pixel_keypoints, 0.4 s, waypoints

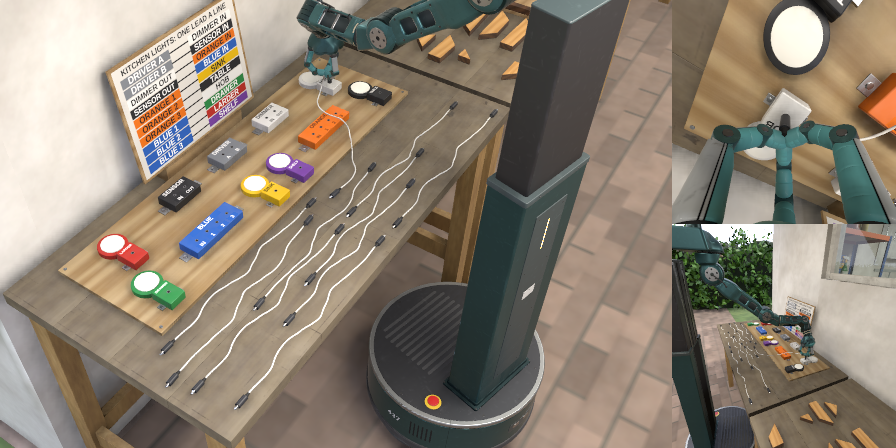R -30 -423 2224, -1 69 72, -49 62 -61, 0, tips 0 -3 135, 6 4 135, -7 4 136. Base. Camera 1346, 1 -70 -71

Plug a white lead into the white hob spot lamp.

R489222499490274499487279499t500489500i504502499m496502498 B500500500
